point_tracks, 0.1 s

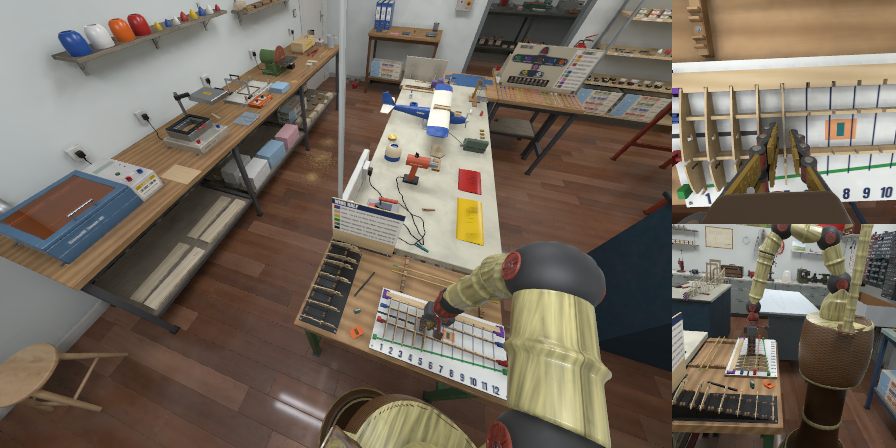R 365 412 941, 0 62 78, 94 26 -21, 17. Base. Camera 1040, 0 -62 -78
0: (435.1, 315.4, 0.848)
1: (420.5, 323.1, 0.945)
2: (429.9, 326.3, 0.938)
base: (0.000, 0.000, 0.000)

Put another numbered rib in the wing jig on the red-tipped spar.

0: (435.4, 315.1, 0.846)
1: (420.8, 322.8, 0.944)
2: (430.1, 326.1, 0.936)
